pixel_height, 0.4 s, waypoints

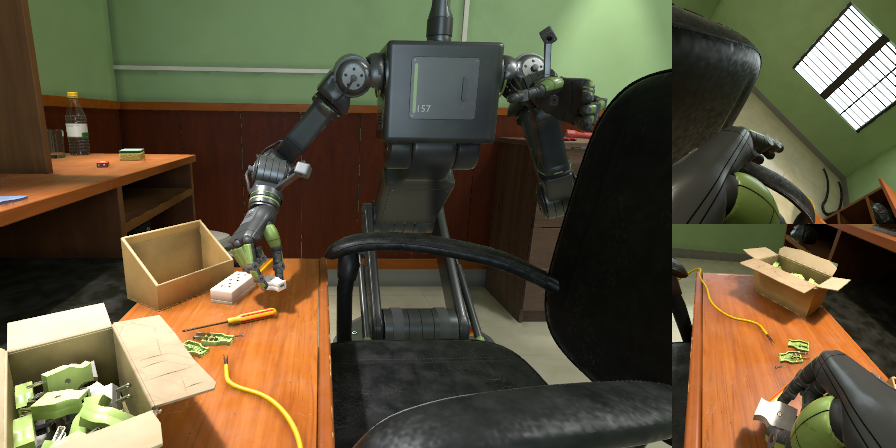R -114 281 710, 34 91 -24, -58 0 -81, 13, tips 15 27 124, 15 65 126, 6 45 62, -10 43 56, -22 42 51. L 344 -35 708, -74 21 -64, -66 -6 74, 96, tips 15 12 123, 21 -106 124, 4 -106 125, -13 -107 122, -28 -104 102. Camera 342, 0 24 97, 100 -1 0

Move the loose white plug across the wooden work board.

R288275051500467499487t501509498i502490497m500500501r500500500l500501499 L548099377500500500500
